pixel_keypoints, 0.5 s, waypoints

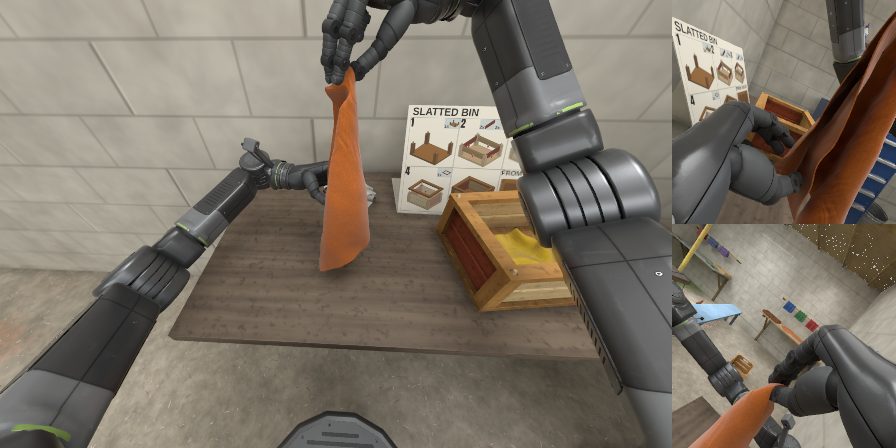R 4 -186 275, -56 72 41, -74 -21 -64, 0, tips 16 36 126, 23 49 125, 9 51 127, -10 43 56, -22 41 51. L 15 -50 464, 59 74 -31, -80 59 -11, 28, tips 15 -25 125, 24 -68 125, 6 -68 125, -10 -40 66, -21 -39 60. Base. Head 3 35. Camera 468, -1 -71 -71

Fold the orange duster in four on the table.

R568118501t502526490i497489495m496486492r500500500l501499501 L474406500500470501512456498t500492500i500507500m500507500r500499500l501500500 B500500500 E501500
